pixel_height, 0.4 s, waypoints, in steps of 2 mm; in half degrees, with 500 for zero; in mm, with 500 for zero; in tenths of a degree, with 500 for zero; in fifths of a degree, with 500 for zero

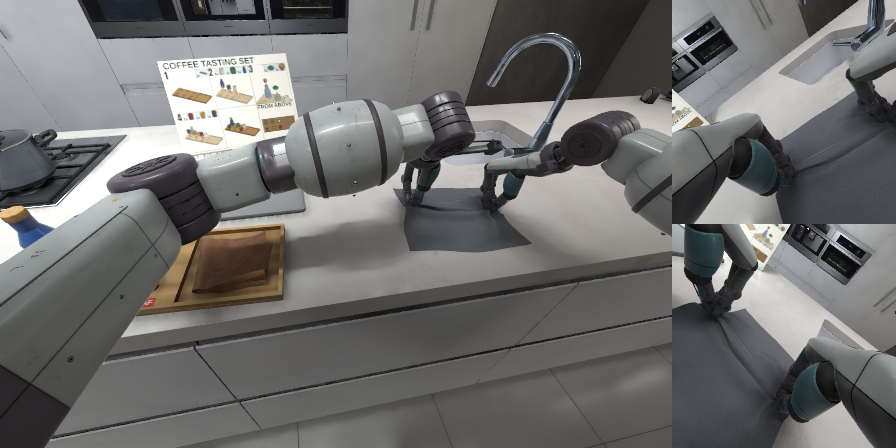R 406 423 550, 0 100 -1, -36 1 93, 0, tips 19 50 153, 26 63 154, 5 59 153. L 200 395 540, 1 100 -3, 0 -3 -100, 0, tips 20 -53 153, 32 -59 154, 5 -61 155. Base. Head 0 42. Camera 1363, 0 67 74, 100 0 0

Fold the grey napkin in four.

R489205468499500500501t506527489i502482492m501492496 L414197483500500500501t503487494i497506496m502503498 B500500500
